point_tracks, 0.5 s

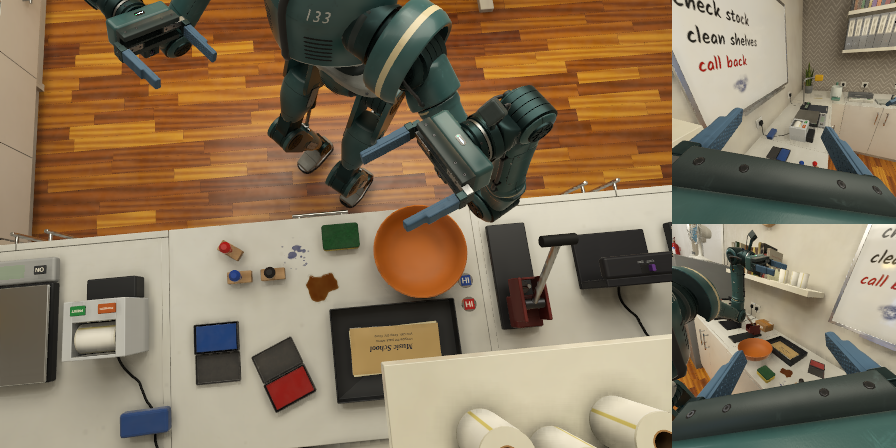R -263 -271 715, 72 69 -7, -60 58 -55, 110. L 73 -50 559, -88 47 -2, -43 -79 45, 110. Camera 1080, 0 -20 -98
0: (133.9, 19.2, 0.723)
1: (211.1, 51.5, 0.750)
2: (150.1, 79.9, 0.679)
10: (467.2, 144.6, 0.562)
11: (366.7, 151.9, 0.589)
12: (413.8, 224.2, 0.530)

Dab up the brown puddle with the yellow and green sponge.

0: (133.8, 19.0, 0.722)
1: (211.0, 51.4, 0.750)
2: (150.0, 79.8, 0.679)
10: (455.0, 164.6, 0.604)
11: (365.2, 171.7, 0.651)
12: (399.7, 239.3, 0.596)
